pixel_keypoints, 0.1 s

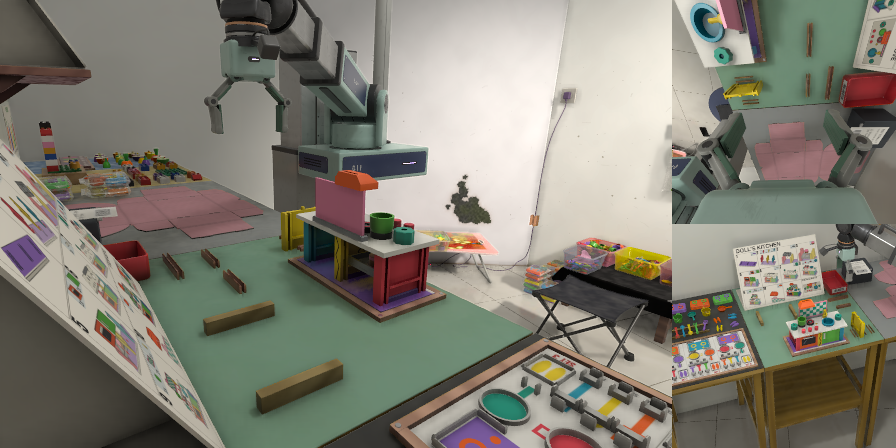R -138 -148 659, -1 96 28, -85 14 -51, 96. Camera 269, 1 -96 -28

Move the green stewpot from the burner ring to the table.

R427239483464359473393360497
